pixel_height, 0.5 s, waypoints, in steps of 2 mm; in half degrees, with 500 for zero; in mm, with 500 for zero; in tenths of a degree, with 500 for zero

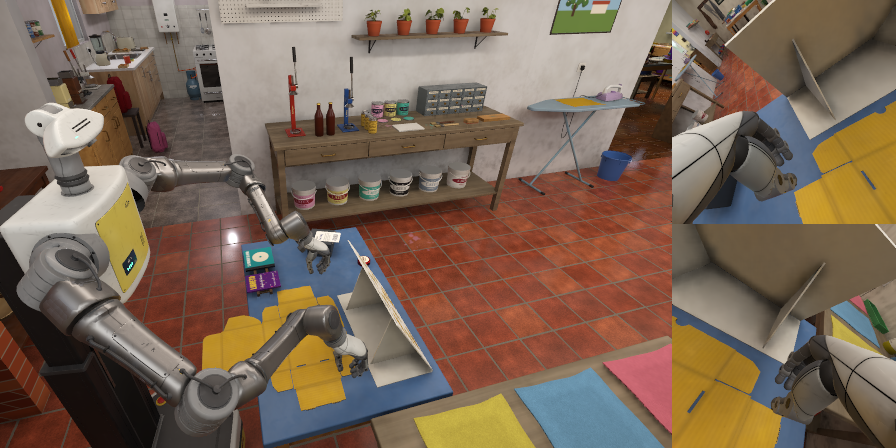R 33 959 702, -17 98 -5, 98 18 13, 19, tips 16 33 134, 25 68 135, 7 68 135, -11 69 131. L -76 916 1100, -17 98 -4, -91 -18 -38, 19, tips 16 -33 134, 24 -69 136, 6 -68 135, -11 -69 131. Base. Camera 1821, 0 54 84, 100 0 0

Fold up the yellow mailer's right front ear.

R346374411500500500501t500500500i500500500m500500500r500500500 L316286411500499499499t500500500i500500500m500500500 B500500500
